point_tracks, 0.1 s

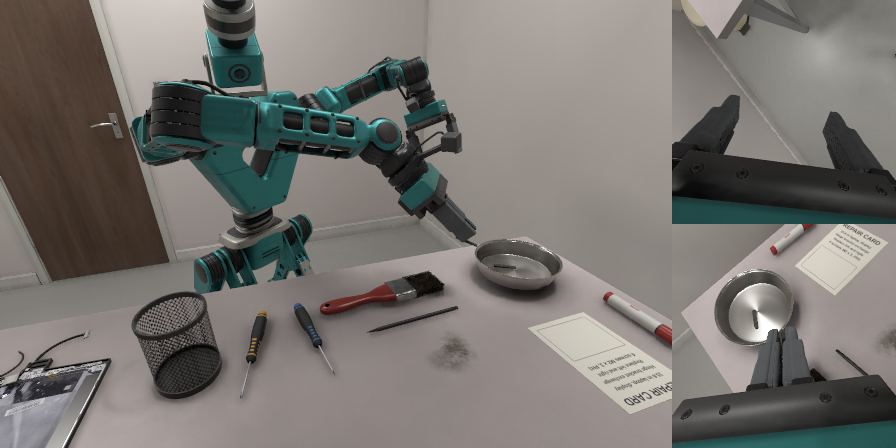R 218 10 575, 71 70 8, -34 44 -83, 7. L 262 -180 870, 35 92 17, -71 14 69, 93. Camera 369, -7 -91 -41
0: (414.6, 178.9, 0.565)
1: (463.9, 225.6, 0.586)
2: (463.5, 232.9, 0.563)
10: (422.9, 107.1, 0.850)
11: (417.7, 159.0, 0.910)
12: (458.3, 146.3, 0.831)

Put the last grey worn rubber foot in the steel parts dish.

0: (433.6, 194.3, 0.589)
1: (484.6, 234.8, 0.607)
2: (486.1, 241.9, 0.583)
10: (423.0, 107.1, 0.850)
11: (417.8, 159.0, 0.909)
12: (458.5, 146.5, 0.831)
